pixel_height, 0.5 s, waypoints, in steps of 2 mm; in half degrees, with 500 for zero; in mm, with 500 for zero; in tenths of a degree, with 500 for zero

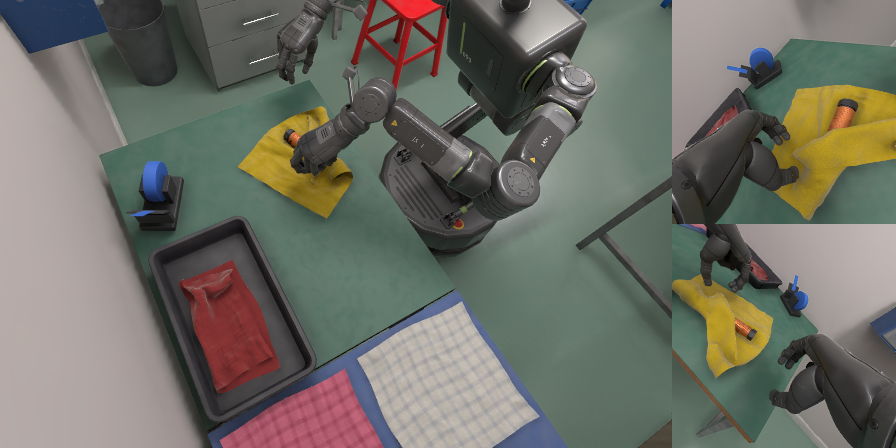R -45 756 798, -10 99 -14, -66 -17 -74, 41, tips 15 19 125, 24 75 125, 6 75 125, -10 40 66, -21 39 59. L 7 781 549, 0 100 0, 97 0 26, 42, tips 15 -18 124, 24 -75 125, 6 -75 125, -10 -40 66, -21 -39 60. Base. Camera 1644, 6 89 45, 100 -7 0

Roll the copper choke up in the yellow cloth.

R322105427516520486499t500500500i500500500m500500500r500500499l500500500 L315164431499500500501t500500500i500500500m500499500r500500500l500500500 B500500500
